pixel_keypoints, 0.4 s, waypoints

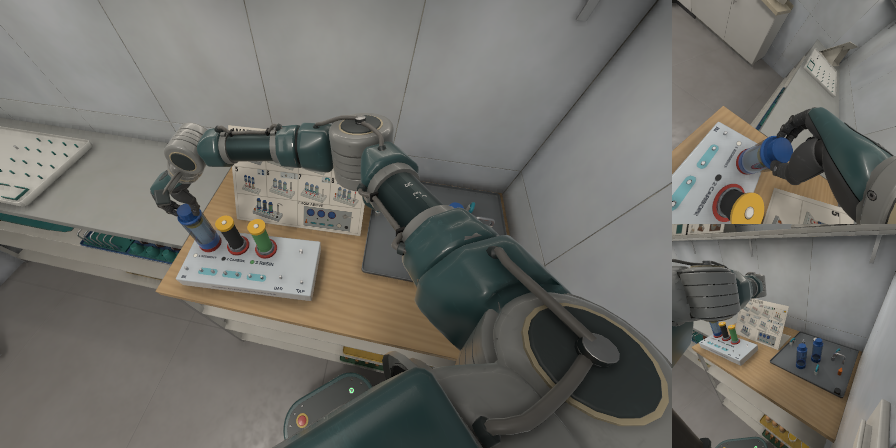R -374 -34 656, 1 55 83, -99 -13 9, 33, tips 15 22 124, 24 70 125, 7 71 126, -10 40 60, -21 39 55. Base. Head -27 56. Camera 737, 0 -56 -83

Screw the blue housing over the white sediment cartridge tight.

R323427502353484493346470509t501516496i498491498m499490497r500501497l500501498 B500500500 E500500
